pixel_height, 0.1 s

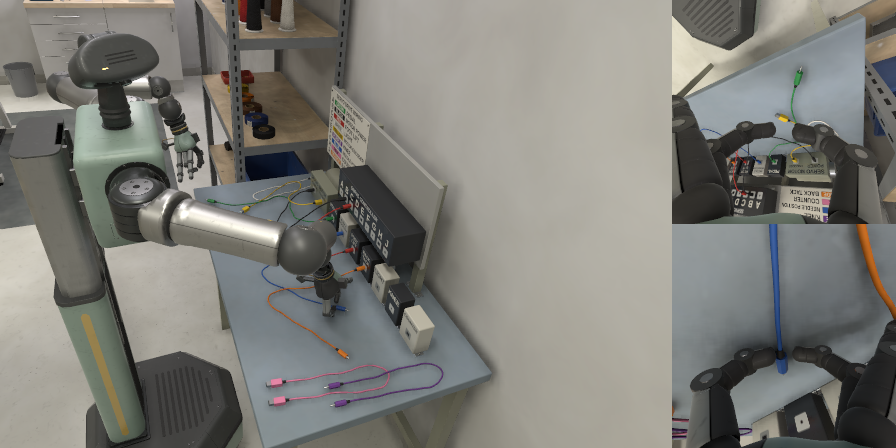R 76 1016 978, 28 95 11, 26 -18 95, 16, tips 0 -18 129, 23 103 129, 0 16 130, -23 101 131. L -442 871 1491, 36 92 -14, 15 9 98, 16, tips 0 18 129, 23 -101 131, 0 -16 130, -23 -103 129. Base. Camera 1020, 4 59 81, 100 -8 0

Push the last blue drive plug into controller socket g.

R334306004500500500491t500505500i500500500m500495500r500503498 L197169149500500500499t500500500i500498498m500499500r500499500 B500500500
